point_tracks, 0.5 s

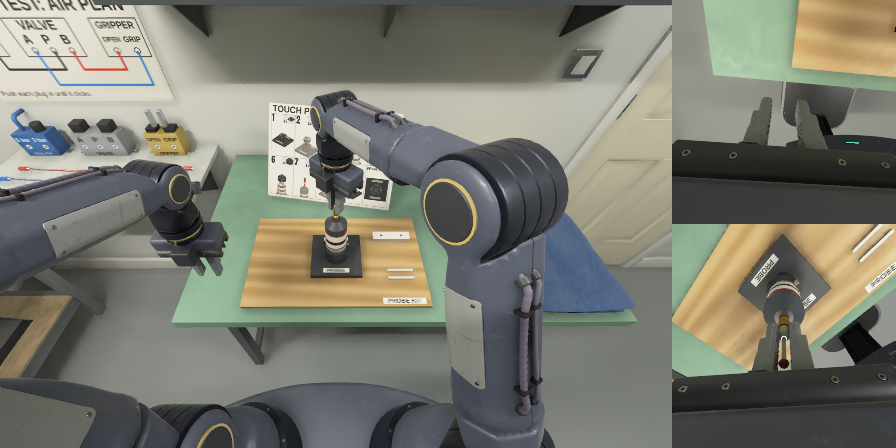R 0 -42 649, 0 66 76, 75 50 -44, 11. L -258 92 572, 0 66 75, 100 -1 1, 25. Base. Head 0 49. Camera 683, 0 -66 -76
0: (334.7, 162.6, 0.559)
1: (330.0, 201.9, 0.656)
2: (340.0, 208.2, 0.643)
10: (184.7, 230.2, 0.482)
11: (219.4, 267.8, 0.572)
12: (197.3, 267.9, 0.572)
base: (0.000, 0.000, 0.000)
head: (-0.001, 0.854)

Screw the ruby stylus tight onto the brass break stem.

0: (334.8, 162.6, 0.560)
1: (336.5, 201.0, 0.659)
2: (333.2, 209.4, 0.641)
10: (184.7, 230.3, 0.482)
11: (219.3, 267.8, 0.573)
12: (197.3, 268.0, 0.572)
head: (0.001, 0.855)
